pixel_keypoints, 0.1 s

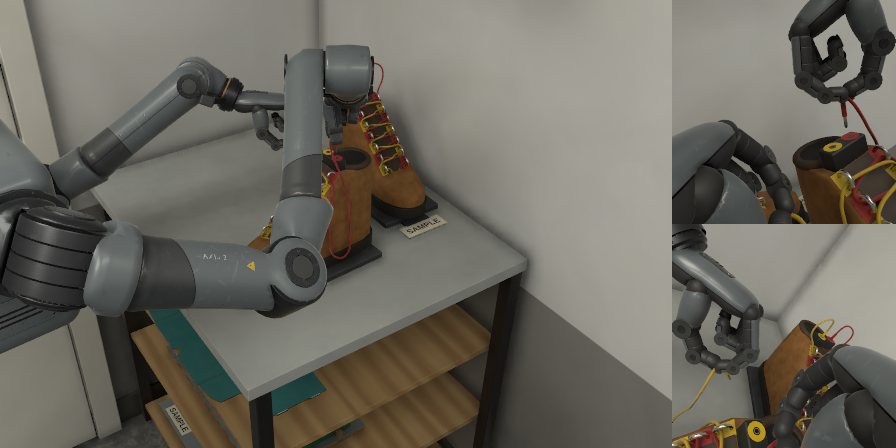R -3 -152 1392, -5 77 64, 3 -64 77, 0, tips 17 38 108, 24 49 109, 6 45 63, -14 43 56. L -80 -148 1486, 44 86 27, -89 46 -1, 0, tips 17 -39 107, 24 -49 109, 6 -45 63, -14 -43 56. Base. Camera 951, 0 -81 -58

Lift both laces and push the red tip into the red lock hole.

Rt505520488i499482485m500500500r500500500 L434292507455384504467375503t504482488i499517485m500500500r500500500 B500500500
